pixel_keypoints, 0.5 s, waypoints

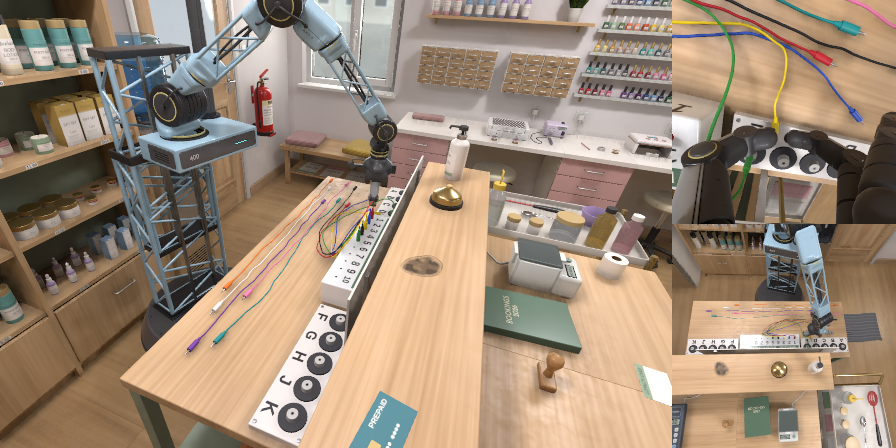R 138 -88 1323, -5 81 58, 14 -57 81, 11, tips 0 -20 157, 30 123 158, 0 14 158, -30 124 158. Camera 682, 4 -85 -52

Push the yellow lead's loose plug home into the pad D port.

R542421496537469492538461499t500500501i500502498m500504502r500502498
